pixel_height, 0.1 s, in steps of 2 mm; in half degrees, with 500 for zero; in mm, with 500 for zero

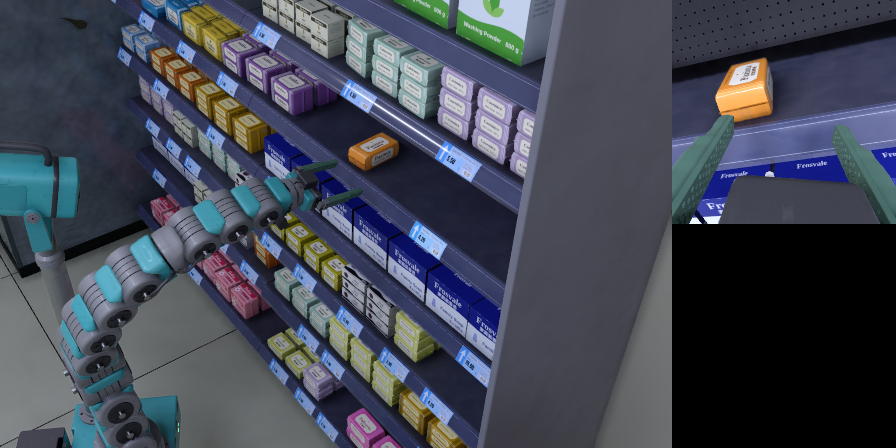R 12 977 1390, 75 19 64, 57 31 -76, 80. Camera 2080, 0 62 78, 100 1 0

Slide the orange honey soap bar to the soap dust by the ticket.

R338171553489497485500
